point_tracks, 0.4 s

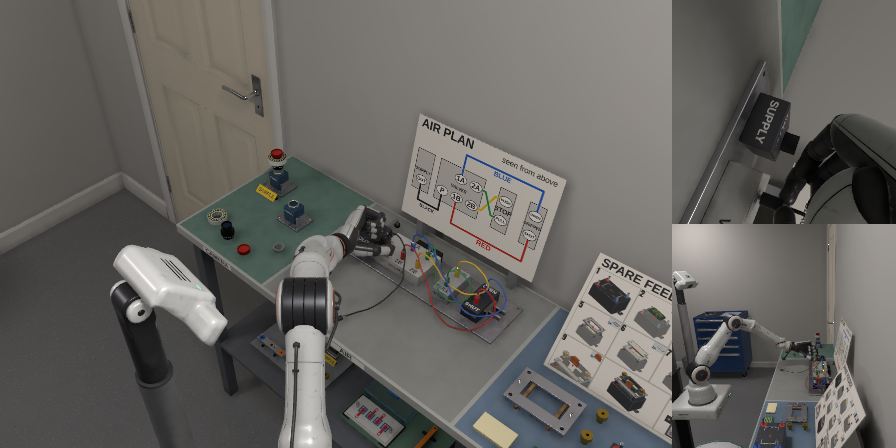R 154 46 1807, 91 15 38, -20 -64 74, 0, tips 24 55 153, 26 79 156, 9 62 91, -14 59 81, -31 59 73. Base. Camera 1307, -1 -75 -66
0: (351.8, 233.7, 1.762)
1: (393.1, 242.4, 1.799)
2: (391.1, 237.5, 1.814)
3: (0.024, 0.055, 0.153)
4: (0.026, 0.079, 0.156)
5: (0.009, 0.062, 0.091)
6: (-0.014, 0.059, 0.081)
7: (-0.031, 0.059, 0.073)
base: (0.000, 0.000, 0.000)

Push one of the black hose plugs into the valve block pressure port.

0: (351.8, 233.0, 1.760)
1: (393.3, 241.5, 1.797)
2: (391.3, 236.6, 1.812)
3: (0.027, 0.068, 0.146)
4: (0.029, 0.064, 0.148)
5: (0.009, 0.064, 0.091)
6: (-0.014, 0.060, 0.080)
